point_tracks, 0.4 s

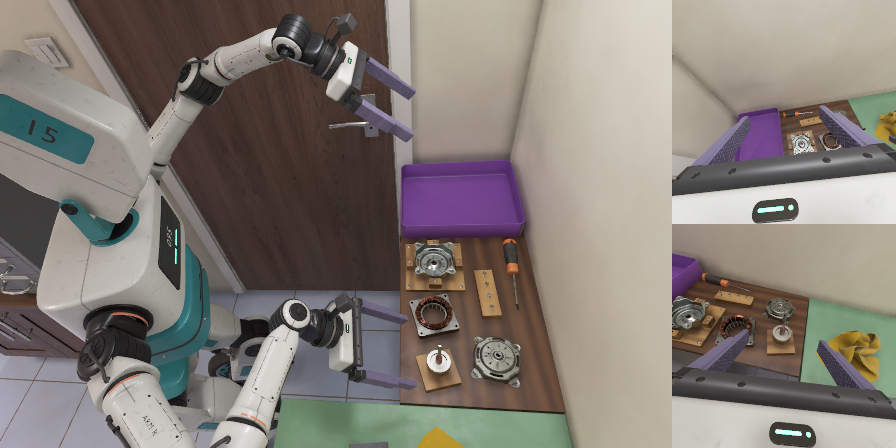R 140 259 859, 86 33 38, 0 76 -65, 128. L 140 -222 831, 84 42 33, -14 77 -63, 128. Base. Camera 970, -15 -64 -75
0: (353.7, 336.1, 0.813)
1: (399.6, 316.6, 0.907)
2: (407.5, 385.7, 0.811)
10: (355.7, 78.6, 0.792)
11: (404.5, 134.8, 0.785)
12: (407.1, 90.0, 0.878)
base: (0.000, 0.000, 0.000)

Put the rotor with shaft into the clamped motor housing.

0: (367.5, 341.4, 0.837)
1: (412.2, 331.8, 0.915)
2: (418.2, 377.5, 0.850)
10: (355.7, 78.7, 0.792)
11: (404.5, 134.8, 0.785)
12: (407.1, 90.0, 0.878)
